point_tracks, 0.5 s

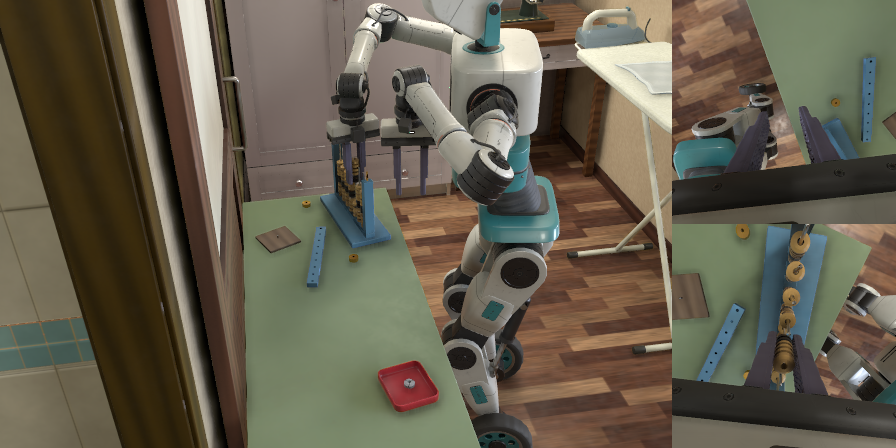R 51 -123 1962, 5 85 53, 94 -22 25, 22. L 172 -82 1696, 6 85 52, -100 1 9, 43. Base. Camera 1081, -5 -85 -53
0: (352.4, 135.5, 1.899)
1: (346.9, 178.2, 1.957)
2: (361.7, 175.1, 1.967)
10: (409.6, 139.8, 1.633)
11: (396.0, 187.5, 1.699)
12: (423.7, 187.1, 1.693)
base: (0.000, 0.000, 0.000)

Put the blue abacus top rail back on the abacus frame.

0: (353.4, 152.4, 1.925)
1: (351.6, 193.2, 1.985)
2: (358.7, 191.7, 1.991)
